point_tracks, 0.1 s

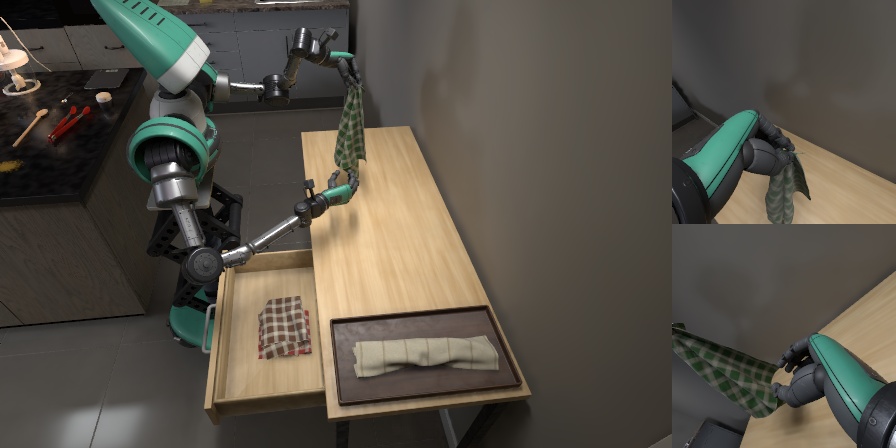R 26 -166 1334, 11 -70 70, 99 8 -7, 24, tips 15 27 124, 21 66 126, 4 67 125, -13 67 122, -27 69 109. L 70 -448 1293, 53 76 38, -55 64 -54, 0, tips 15 -38 124, 23 -50 126, 3 -48 125, -13 -47 122, -28 -49 110. Base. Camera 1863, 0 -71 -70
0: (339.0, 196.5, 1.250)
1: (336.1, 172.3, 1.336)
2: (349.4, 173.2, 1.332)
3: (0.015, 0.027, 0.124)
4: (0.021, 0.066, 0.126)
5: (0.004, 0.067, 0.125)
6: (-0.013, 0.067, 0.122)
7: (-0.027, 0.069, 0.109)
10: (337.2, 48.8, 1.247)
11: (355.2, 84.8, 1.287)
12: (358.4, 82.0, 1.298)
13: (0.015, -0.038, 0.124)
14: (0.023, -0.050, 0.126)
15: (0.003, -0.048, 0.125)
16: (-0.013, -0.047, 0.122)
17: (-0.028, -0.049, 0.110)
base: (0.000, 0.000, 0.000)

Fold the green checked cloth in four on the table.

0: (338.9, 196.6, 1.250)
1: (336.0, 172.4, 1.336)
2: (349.3, 173.3, 1.333)
3: (0.015, 0.027, 0.125)
7: (-0.027, 0.068, 0.109)
10: (337.3, 48.8, 1.247)
11: (355.1, 85.0, 1.288)
12: (358.3, 82.1, 1.298)
13: (0.018, -0.063, 0.113)
14: (0.019, -0.034, 0.119)
15: (0.005, -0.041, 0.121)
